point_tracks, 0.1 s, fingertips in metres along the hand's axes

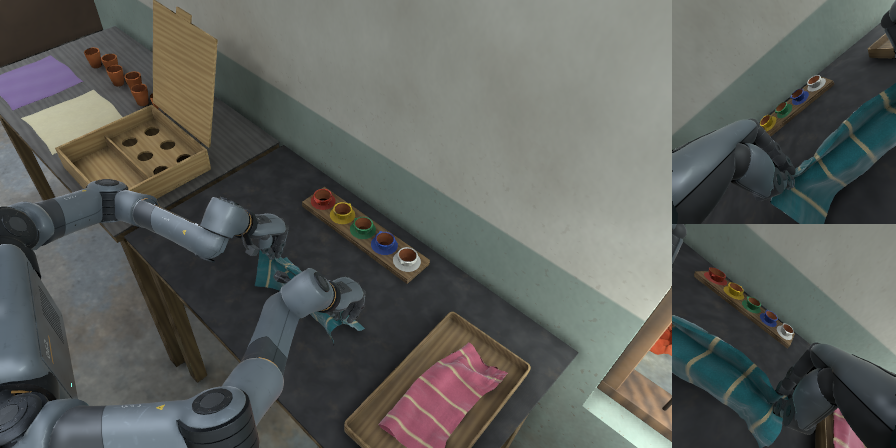R 11 195 1238, 0 67 74, 72 -51 47, 0, tips 16 33 122, 23 45 123, 6 46 123, -13 47 121. L -147 69 1345, 1 67 74, -73 51 -46, 0, tips 15 -37 124, 23 -47 124, 6 -47 124, -13 -47 121. Base. Camera 1945, 0 -68 -73
0: (340.1, 278.0, 1.149)
1: (336.6, 312.8, 1.233)
2: (343.0, 307.6, 1.242)
3 thumb: (0.016, 0.033, 0.122)
4 index: (0.023, 0.045, 0.123)
5 middle: (0.006, 0.046, 0.123)
6 ring: (-0.013, 0.047, 0.121)
10: (269.4, 217.6, 1.256)
11: (271.2, 253.6, 1.340)
12: (277.6, 249.1, 1.349)
13 thumb: (0.015, -0.037, 0.124)
14 index: (0.023, -0.047, 0.124)
15 middle: (0.006, -0.047, 0.124)
16 ring: (-0.013, -0.047, 0.121)
base: (0.000, 0.000, 0.000)

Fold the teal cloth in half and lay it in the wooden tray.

0: (330.8, 266.2, 1.129)
1: (327.1, 302.9, 1.212)
2: (334.1, 298.1, 1.221)
3 thumb: (0.022, 0.069, 0.104)
4 index: (0.021, 0.024, 0.111)
5 middle: (0.006, 0.036, 0.118)
10: (266.3, 202.3, 1.244)
11: (267.6, 239.7, 1.328)
12: (274.4, 235.7, 1.337)
13 thumb: (0.023, -0.079, 0.100)
14 index: (0.022, -0.024, 0.111)
15 middle: (0.006, -0.035, 0.117)
16 ring: (-0.013, -0.048, 0.121)
